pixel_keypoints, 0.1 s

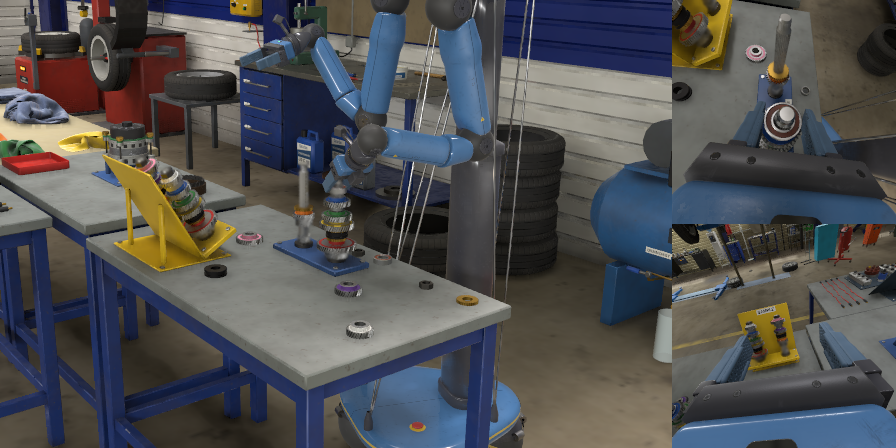R -250 -482 2622, -80 44 -41, -55 -25 80, 94. L 3 -104 2314, -38 45 81, 86 -14 49, 51. Base. Camera 815, 1 -95 -30

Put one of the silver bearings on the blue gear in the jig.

R449237500 L518410501510442500491446502 B500500500
